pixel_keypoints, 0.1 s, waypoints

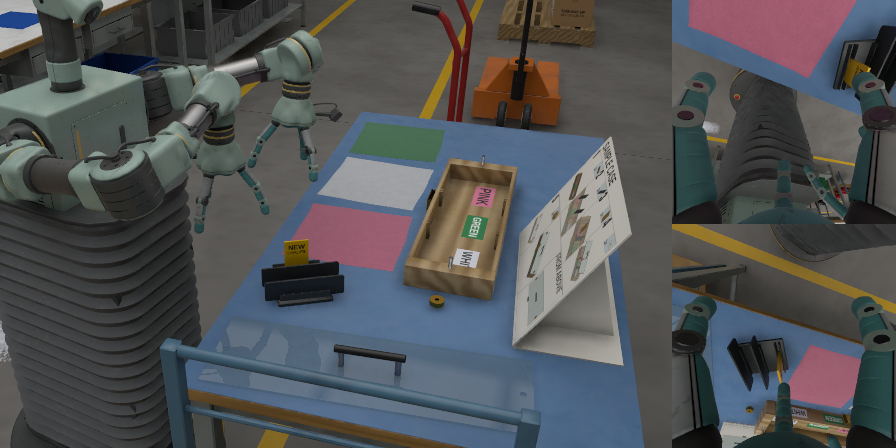R -225 -31 1428, -2 87 49, 45 -43 78, 142, tips 0 -82 147, 71 41 147, -71 41 147. L -100 -131 1551, -11 92 38, 64 36 -68, 142, tips 0 82 147, 71 -41 147, -71 -41 147. Base. Camera 831, 1 -87 -49

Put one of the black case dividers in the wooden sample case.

R384394500364502500410452500 L454324479476423486433387487
